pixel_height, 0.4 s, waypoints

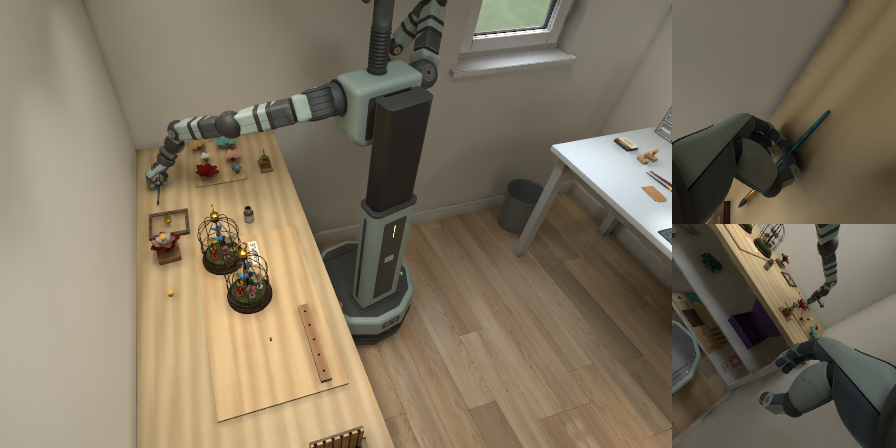R 128 957 1660, -6 100 -4, -87 -7 -48, 37, tips 13 15 104, 20 64 105, 5 65 105, -8 34 55. L -642 1115 1276, 3 100 -9, 95 0 32, 0, tips 15 -30 90, 17 -45 91, 5 -37 60, -8 -34 54. Base. Camera 1113, 3 71 70, 100 -4 0

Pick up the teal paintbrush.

R357104155501500500501t500500500i501501500m500500500r500500500 L157181018500500501500t501496498i500504498m500500497r500500497 B499500500
